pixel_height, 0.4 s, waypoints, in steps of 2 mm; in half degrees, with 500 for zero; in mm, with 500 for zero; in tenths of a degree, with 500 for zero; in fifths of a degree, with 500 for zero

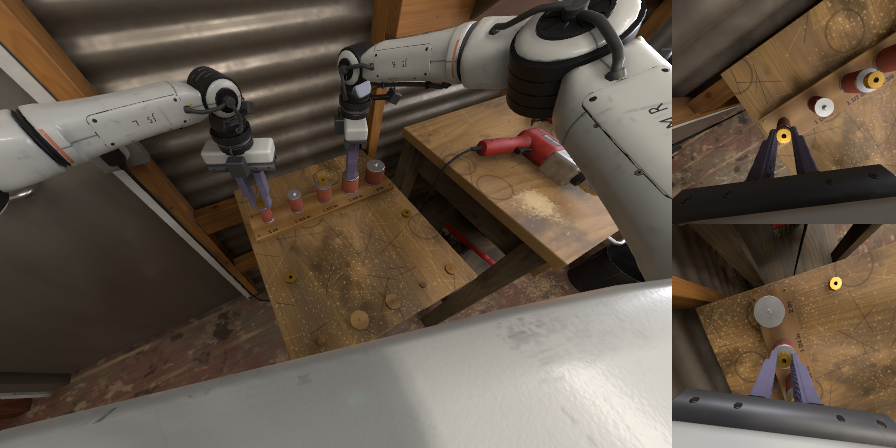R 42 430 487, 0 100 0, 3 0 -100, 24. L -188 428 369, 0 100 0, 100 0 5, 24. Base. Head -12 55. Camera 1276, 0 82 58, 100 0 0

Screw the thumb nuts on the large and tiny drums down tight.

R350170423500563500510 L259201424501563500515 B499500500 E499500
